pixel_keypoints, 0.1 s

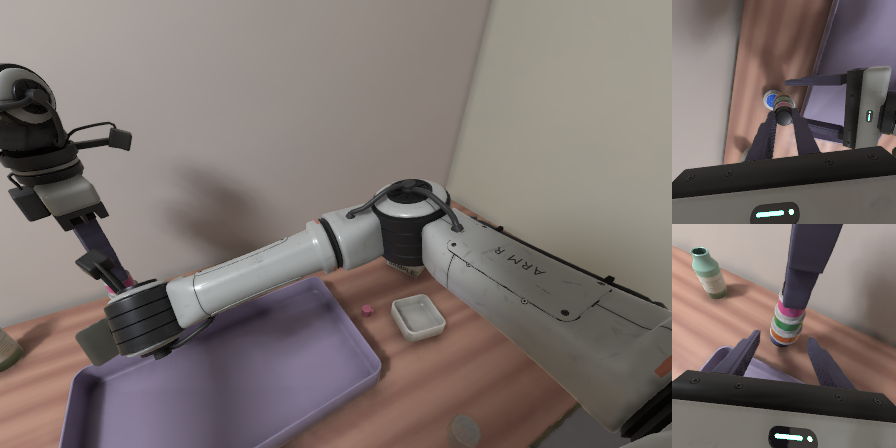R -341 161 490, -58 25 78, 65 -43 62, 82. L -359 75 449, 0 83 56, 78 36 -52, 27. Base. Camera 482, 0 -83 -56

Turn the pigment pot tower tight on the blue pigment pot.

R308644515273671514335616512 L244470512285569529278562493 B500500500
